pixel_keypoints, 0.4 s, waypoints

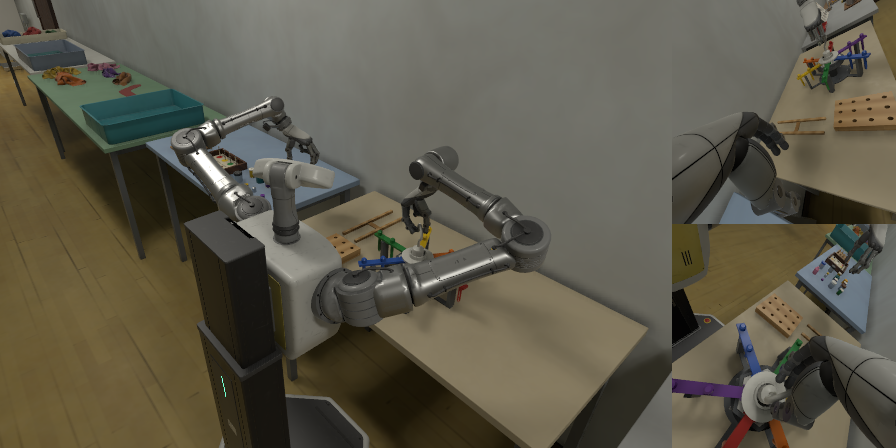R 253 15 1378, 23 93 29, -66 -8 75, 26, tips 15 29 134, 25 71 135, 7 72 135, -11 43 72. L -133 -235 1737, 1 86 52, -98 -8 16, 64, tips 12 -11 134, 25 -90 135, 7 -91 135, -11 -44 71. Base. Camera 952, -1 -85 -52

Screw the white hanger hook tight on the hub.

R584447508581507504581503501t500510498i499496499m500496499r500500495 L463363500t500500500i501500500m500500500r501500499 B500500500
